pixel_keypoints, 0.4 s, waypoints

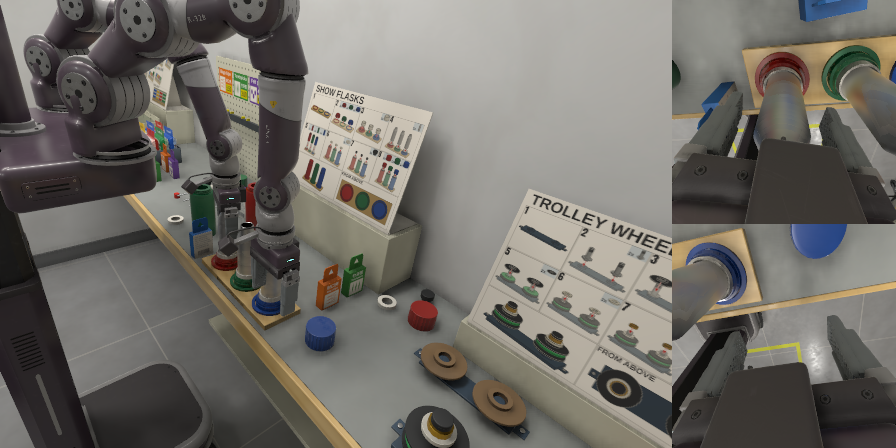R -125 138 725, -11 88 46, 67 41 -62, 90. L -281 13 952, -11 88 46, 44 46 -77, 86. Base. Camera 598, 10 -88 -46

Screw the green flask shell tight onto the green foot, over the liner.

R437513497421571498451615497 L390433492396514489386484496 B500500500
